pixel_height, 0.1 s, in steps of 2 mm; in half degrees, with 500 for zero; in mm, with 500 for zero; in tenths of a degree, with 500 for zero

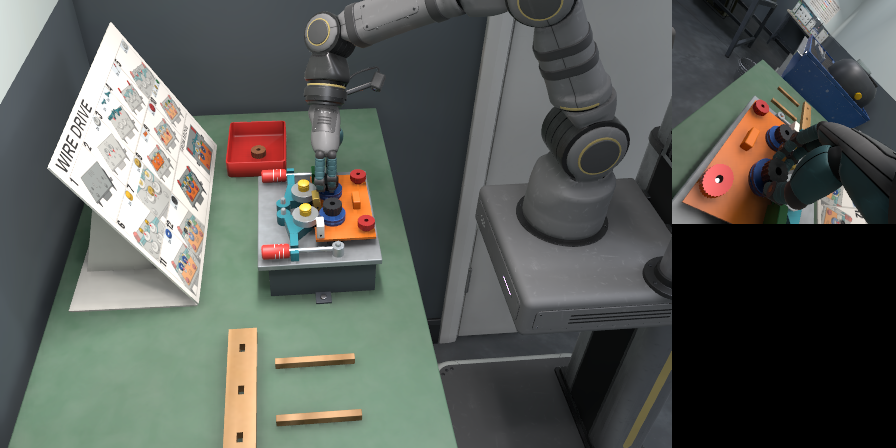R -12 645 851, 0 100 1, -15 1 -99, 21, tips 11 22 104, 20 56 105, 5 55 105. Base. Camera 1583, 0 66 76, 100 0 0

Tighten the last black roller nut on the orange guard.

R328178469499581500485t504521493i499492497m500492497 B500500500
